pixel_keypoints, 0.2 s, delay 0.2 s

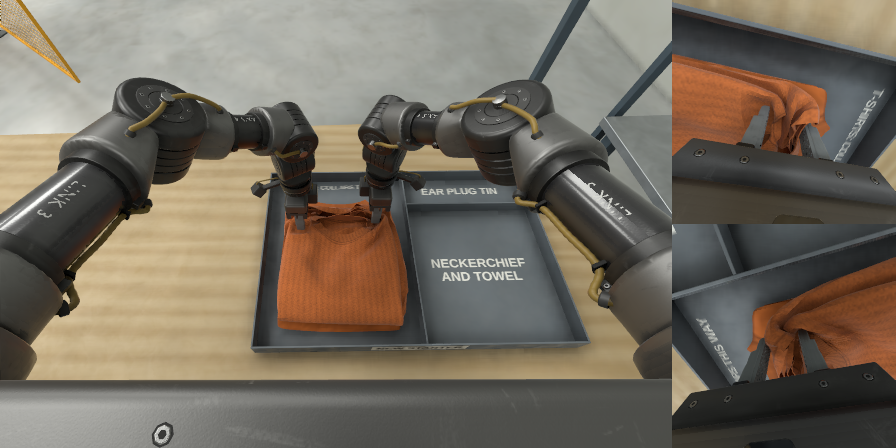R 100 -33 843, 0 56 83, 0 83 -56, 40. L -87 -17 836, 0 55 83, 1 -83 55, 40. Base. Head 0 58. Camera 747, 0 -53 -85

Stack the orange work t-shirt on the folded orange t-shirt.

R543429497537461500538489503 L460439496466470497464495504 B500500500
